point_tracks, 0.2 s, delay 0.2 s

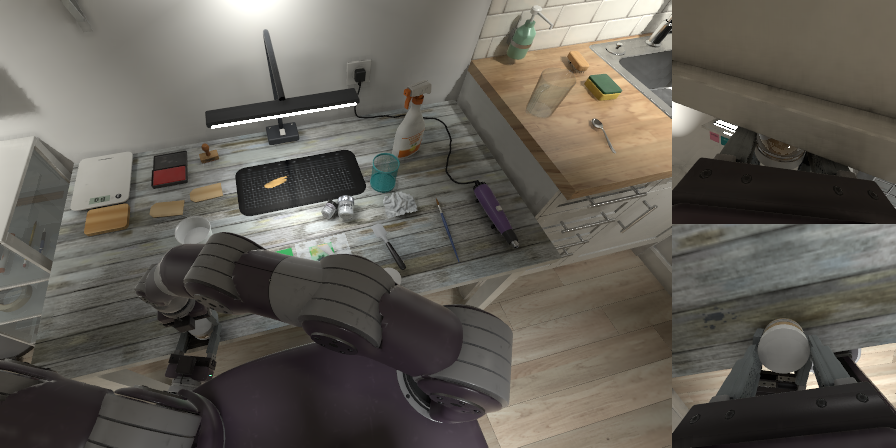R -327 235 827, 0 55 84, 97 -20 13, 62. L -328 255 855, 9 -84 54, -100 -8 4, 59. Camera 873, 0 -54 -84
0: (179.5, 303.4, 0.727)
1: (180.9, 325.1, 0.822)
2: (215.7, 316.9, 0.833)
10: (187.2, 378.3, 0.791)
11: (186.9, 324.5, 0.857)
12: (218.3, 327.5, 0.854)

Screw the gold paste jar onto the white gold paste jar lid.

0: (181.0, 304.2, 0.729)
1: (189.3, 312.8, 0.841)
2: (209.3, 330.8, 0.818)
10: (190.6, 378.5, 0.791)
11: (188.7, 325.7, 0.857)
12: (216.6, 326.4, 0.856)
